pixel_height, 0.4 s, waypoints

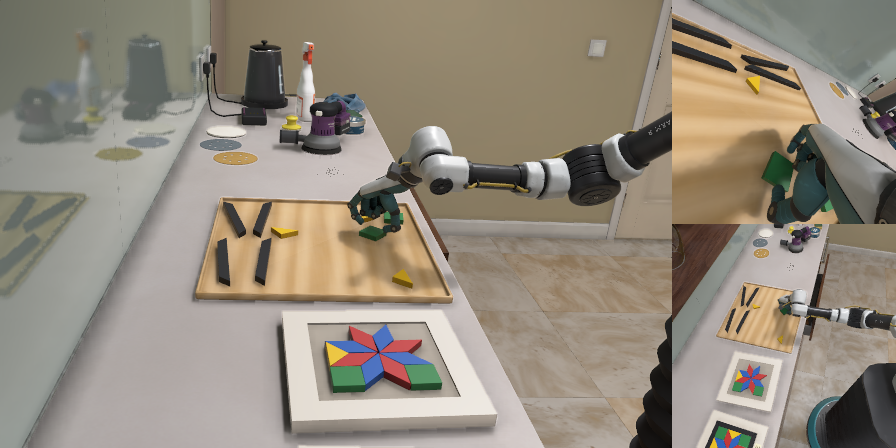R 110 527 1250, 0 100 0, -81 0 59, 31, tips 16 15 108, 16 79 109, 6 43 74, -10 40 66, -21 39 60. Base. Camera 548, 2 38 92, 100 -6 0

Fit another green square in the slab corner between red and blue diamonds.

R372234007500500500500t500500500m500500500r500500500l500500500 B500500500
